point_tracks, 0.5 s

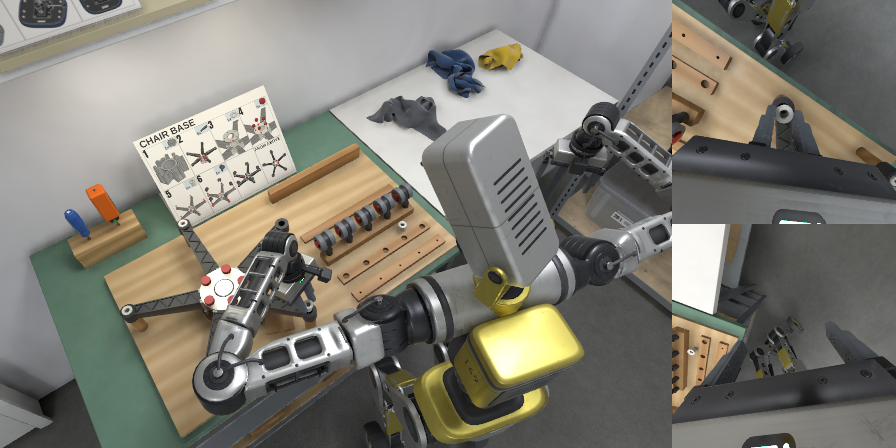R 582 -107 1137, 0 58 81, 96 23 -17, 110. L -70 187 1054, 22 67 71, -55 68 -48, 24. Base. Camera 1124, -1 -58 -81
0: (581.6, 147.9, 1.039)
1: (534.6, 176.0, 1.148)
2: (587.3, 187.0, 1.125)
10: (291.2, 271.3, 0.970)
11: (300.3, 308.4, 1.044)
12: (311.0, 294.2, 1.065)
base: (0.000, 0.000, 0.000)

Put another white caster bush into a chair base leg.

10: (292.1, 275.9, 0.986)
11: (301.6, 311.3, 1.062)
12: (311.0, 298.8, 1.081)
